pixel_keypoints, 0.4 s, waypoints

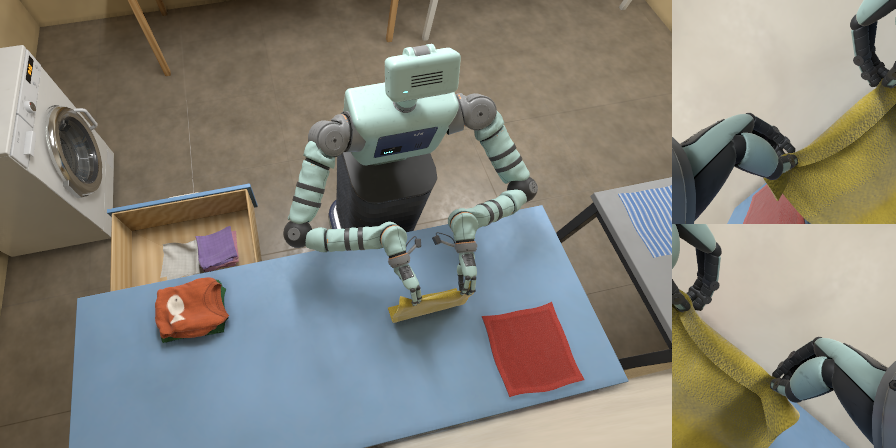R 237 225 1204, 24 81 53, 18 50 -85, 0, tips 14 35 103, 18 48 105, 4 46 104. L 383 198 1217, -2 86 51, -19 -50 84, 1, tips 14 -35 103, 19 -49 105, 3 -48 105. Base. Camera 2147, 0 -43 -90

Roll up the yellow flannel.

R573587515577626514580633514t501515493i498489495m500495497 L632569515624614511626618517t500487494i498511495m500505497 B500500500
